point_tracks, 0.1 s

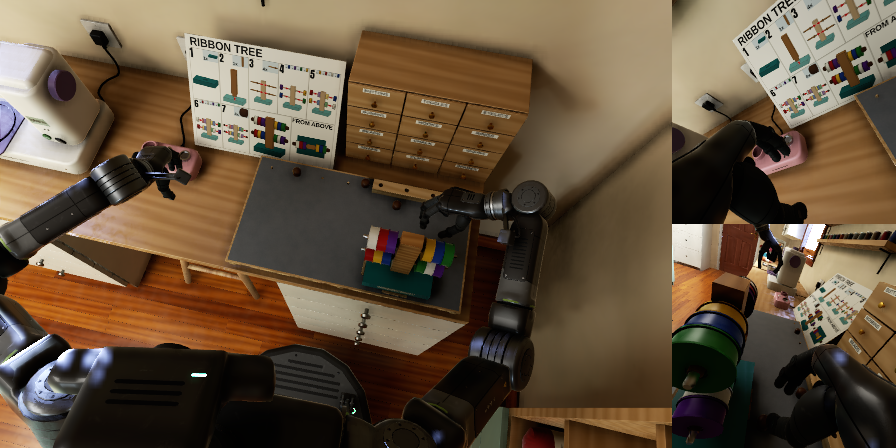R 223 9 993, -35 52 78, -83 -56 0, 30, tips 15 25 125, 23 69 126, 6 69 125, -10 40 66, -22 39 60. L -368 -98 989, 0 39 92, 3 92 -39, 58, tips 15 -10 124, 24 -83 125, 6 -83 126, -10 -40 66, -21 -39 59. Base. Camera 1059, 0 -39 -92
0: (464.0, 197.2, 0.899)
1: (442.4, 233.0, 0.993)
2: (424.3, 220.8, 0.993)
3: (0.015, 0.025, 0.125)
4: (0.023, 0.069, 0.126)
5: (0.006, 0.069, 0.125)
6: (-0.010, 0.040, 0.066)
7: (-0.022, 0.039, 0.060)
10: (151.4, 150.8, 0.878)
11: (169.8, 194.9, 0.974)
12: (173.9, 164.5, 1.004)
13: (0.015, -0.010, 0.124)
14: (0.024, -0.083, 0.125)
15: (0.006, -0.083, 0.126)
16: (-0.010, -0.040, 0.066)
17: (-0.021, -0.039, 0.059)
base: (0.000, 0.000, 0.000)

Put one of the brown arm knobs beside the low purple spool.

0: (451.1, 198.5, 0.911)
1: (438.1, 231.8, 1.010)
2: (418.4, 223.0, 1.011)
4: (0.023, 0.070, 0.126)
5: (0.006, 0.070, 0.126)
7: (-0.021, 0.039, 0.060)
10: (151.3, 150.9, 0.878)
11: (169.8, 195.0, 0.974)
12: (173.8, 164.5, 1.004)
13: (0.015, -0.011, 0.124)
17: (-0.022, -0.039, 0.058)
